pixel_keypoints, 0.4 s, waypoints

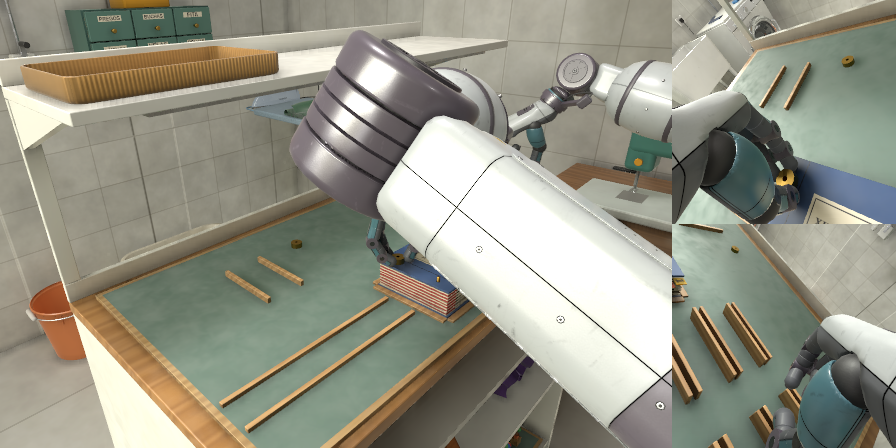R 423 -129 1166, 2 90 43, -97 -9 24, 14, tips 24 34 133, 26 82 135, 9 54 93. L 117 54 886, 3 91 42, 100 -4 2, 14, tips 22 -41 153, 34 -76 155, 9 -75 154. Base. Camera 519, -2 -90 -43

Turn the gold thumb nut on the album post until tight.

R680346500682420499663418501t500500500i500500500m500500500 L564450497566544491558538507t502485496i498510497m500506497 B500500500
